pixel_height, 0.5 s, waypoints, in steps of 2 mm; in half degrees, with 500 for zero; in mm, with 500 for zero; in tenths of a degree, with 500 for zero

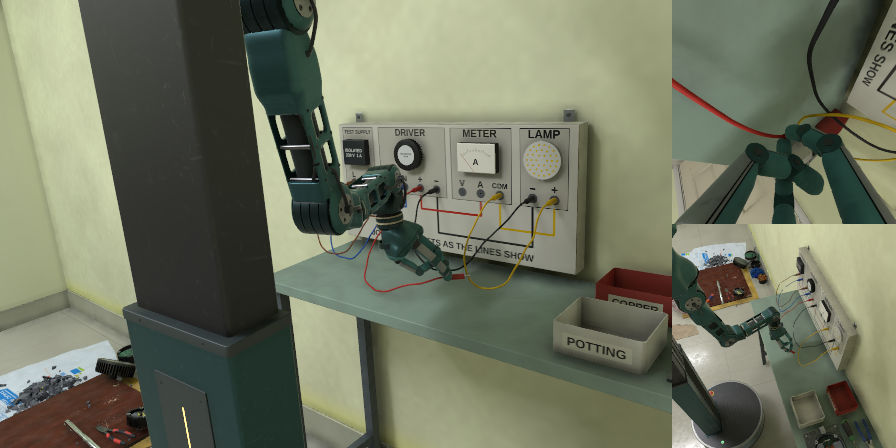R 192 451 1159, 70 70 -15, 70 -71 -9, 17, tips 0 29 106, 9 5 154, -9 5 154. Base. Camera 1357, -2 26 96, 100 9 0

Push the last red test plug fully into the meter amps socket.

R436236491480450491502t500500499i481489487m519489487 B500500500
